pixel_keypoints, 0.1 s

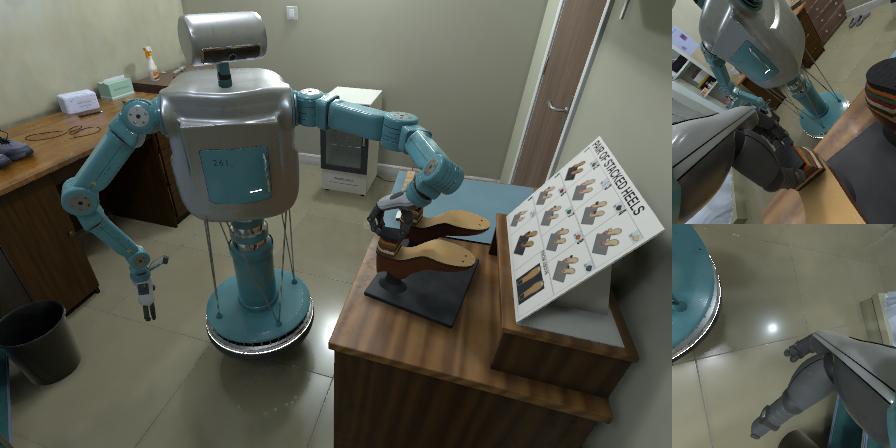R -692 294 1451, -24 46 85, 21 88 -42, 96, tips 15 -12 123, 21 106 124, 4 106 125. L 137 22 979, -3 84 54, 87 28 -39, 37, tips 16 -18 124, 24 -67 124, 6 -72 123. Base. Camera 1476, 1 -83 -55

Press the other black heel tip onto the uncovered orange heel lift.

R311600499316593499316638499t500500500i500500500m500500500 L558459509561523512546517506t503458486i497516495m500518495 B500500500
